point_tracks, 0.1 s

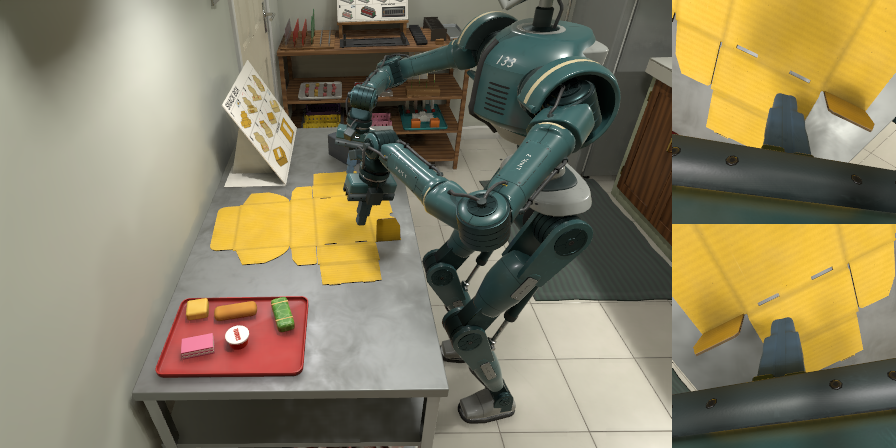R 41 -157 1329, -15 85 51, -98 -18 1, 0. L 61 -11 1122, -18 76 63, 95 -3 30, 0. Base. Camera 1533, -4 -81 -58
0: (356.8, 128.6, 1.267)
1: (352.9, 168.9, 1.328)
2: (346.0, 167.7, 1.329)
10: (371.4, 177.6, 1.047)
11: (364.1, 218.2, 1.125)
12: (356.4, 218.4, 1.119)
base: (0.000, 0.000, 0.000)

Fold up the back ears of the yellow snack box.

0: (340.9, 128.2, 1.284)
1: (337.5, 167.4, 1.350)
2: (330.8, 166.1, 1.349)
10: (353.4, 185.1, 1.033)
11: (347.3, 227.0, 1.107)
12: (339.3, 227.2, 1.101)
